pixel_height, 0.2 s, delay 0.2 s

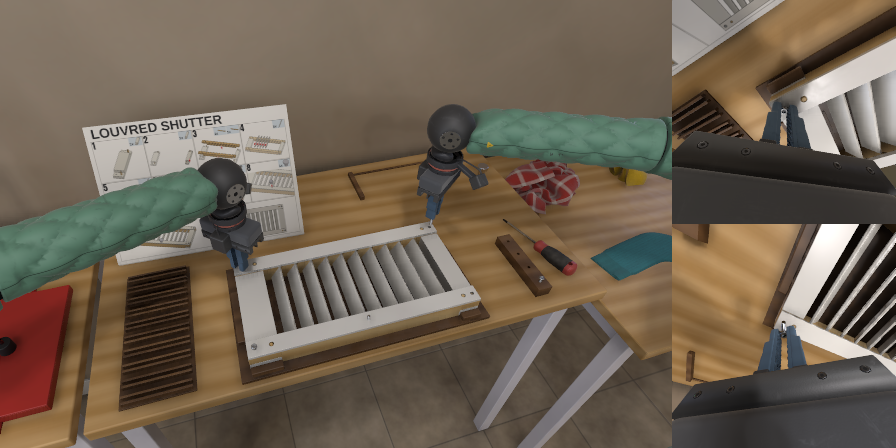R 218 636 693, 0 100 0, -58 0 -81, 10. L -196 673 573, 0 100 0, 90 0 -43, 10. Base. Camera 736, 0 70 72, 100 -1 0

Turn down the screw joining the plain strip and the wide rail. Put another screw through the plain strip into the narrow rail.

R431214086500500500490 L239262062500500500490 B500500500
